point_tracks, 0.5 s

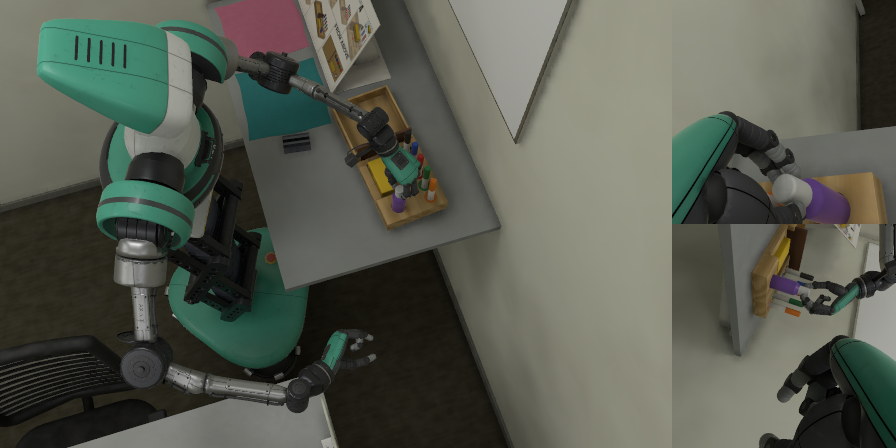R 78 288 1604, 92 4 40, -13 -91 39, 17, tips 15 24 124, 15 69 126, 6 44 74, -10 40 66, -21 39 59. L 167 -90 1797, 6 42 91, -74 -60 32, 16, tips 15 -31 124, 24 -63 125, 7 -63 125, -10 -41 59, -20 -38 54. Base. Camera 1761, -4 -40 -92
0: (320.7, 347.9, 1.556)
1: (369.4, 354.2, 1.597)
2: (367.0, 338.5, 1.611)
3: (0.015, 0.024, 0.124)
4: (0.015, 0.069, 0.126)
5: (0.006, 0.044, 0.074)
6: (-0.010, 0.040, 0.066)
7: (-0.021, 0.039, 0.059)
10: (400.1, 165.9, 1.688)
11: (393.5, 184.5, 1.803)
12: (404.2, 192.6, 1.791)
13: (0.015, -0.031, 0.124)
14: (0.024, -0.063, 0.125)
15: (0.007, -0.063, 0.125)
16: (-0.010, -0.041, 0.059)
17: (-0.020, -0.038, 0.054)
base: (0.000, 0.000, 0.000)

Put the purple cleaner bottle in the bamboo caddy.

0: (320.7, 347.9, 1.556)
1: (369.4, 354.2, 1.596)
2: (367.0, 338.6, 1.611)
4: (0.015, 0.070, 0.126)
5: (0.006, 0.043, 0.074)
10: (399.6, 168.6, 1.700)
11: (395.3, 188.6, 1.812)
12: (401.5, 193.3, 1.806)
13: (0.017, -0.057, 0.114)
14: (0.022, -0.051, 0.121)
15: (0.006, -0.050, 0.120)
16: (-0.010, -0.041, 0.058)
17: (-0.019, -0.038, 0.055)
